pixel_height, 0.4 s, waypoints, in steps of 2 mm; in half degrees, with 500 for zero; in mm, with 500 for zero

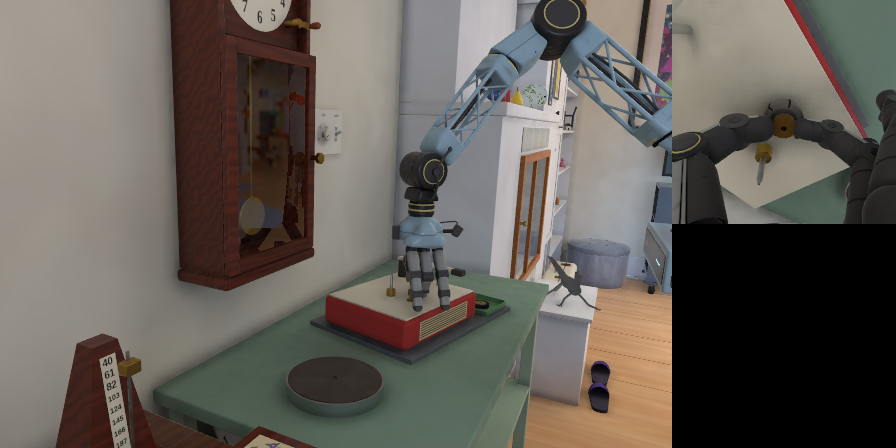R 199 371 1139, 1 100 0, 14 0 -99, 18, tips 0 -22 157, 30 103 172, 0 19 160, -30 103 173. Camera 1220, 0 19 98, 100 -2 0

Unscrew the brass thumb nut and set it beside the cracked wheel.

R417288424499420500485t500503499i500494503m500493497r500496502
